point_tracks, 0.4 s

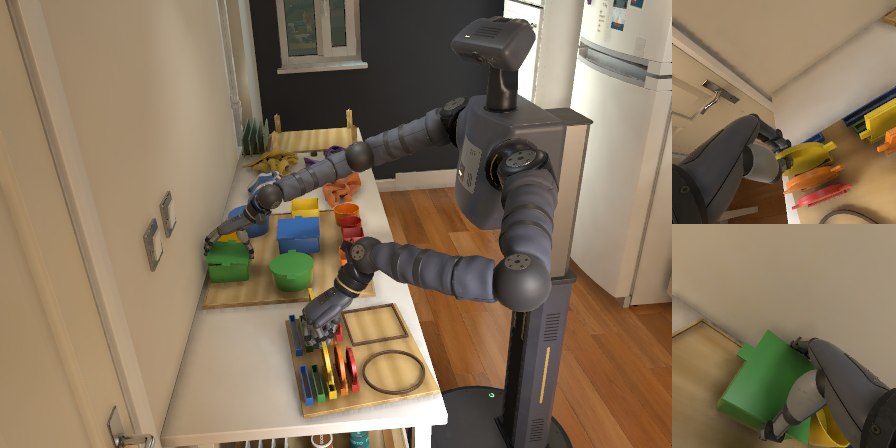R -319 92 1693, -13 89 43, -99 -9 -11, 96, tips 15 -17 120, 21 114 119, 4 111 122, -12 112 118, -28 106 101. L -26 249 1204, 8 90 43, 97 -17 19, 0, tips 15 -40 123, 24 -52 125, 6 -52 125, -10 -43 56, -22 -42 51. Base. Camera 894, -5 -89 -45
0: (230.6, 217.8, 1.641)
1: (248.0, 255.4, 1.700)
2: (208.9, 252.1, 1.686)
3: (0.015, -0.017, 0.120)
4: (0.021, 0.114, 0.119)
5: (0.004, 0.111, 0.122)
6: (-0.012, 0.112, 0.118)
7: (-0.028, 0.106, 0.101)
10: (317.9, 292.2, 1.153)
11: (327.6, 339.1, 1.206)
12: (318.4, 341.1, 1.202)
13: (0.015, -0.040, 0.123)
14: (0.024, -0.052, 0.125)
15: (0.006, -0.052, 0.125)
16: (-0.010, -0.043, 0.056)
17: (-0.022, -0.042, 0.051)
base: (0.000, 0.000, 0.000)

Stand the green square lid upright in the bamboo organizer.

0: (231.2, 208.3, 1.629)
1: (247.1, 247.0, 1.688)
2: (207.8, 242.1, 1.674)
3: (0.014, 0.012, 0.125)
4: (0.020, 0.092, 0.126)
5: (0.004, 0.101, 0.124)
6: (-0.011, 0.105, 0.121)
7: (-0.028, 0.106, 0.102)
10: (319.6, 295.8, 1.157)
11: (329.8, 342.3, 1.210)
12: (320.6, 344.2, 1.207)
13: (0.021, -0.080, 0.099)
14: (0.018, -0.031, 0.114)
15: (0.004, -0.032, 0.112)
17: (-0.021, -0.041, 0.051)
base: (0.000, 0.000, 0.001)
